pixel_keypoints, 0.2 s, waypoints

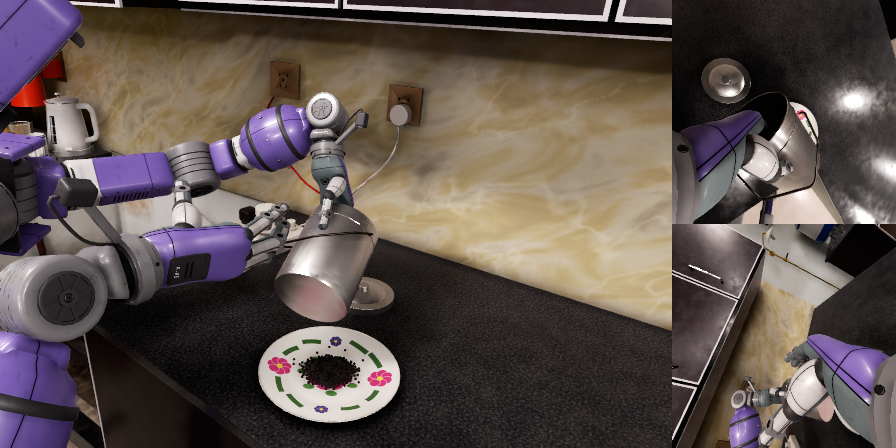R -121 -26 567, 3 -51 86, 96 26 12, 96, tips 15 -12 123, 21 106 124, 4 106 125, -13 107 122. L -18 5 854, -29 70 -65, -38 -71 -59, 0, tips 16 -41 124, 20 -53 126, 4 -53 125, -12 -52 120. Camera 599, 5 -92 -40

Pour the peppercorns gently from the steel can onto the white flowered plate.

R369555500 L506415524484484544490493544t505472486i500522489m500504498r500501499
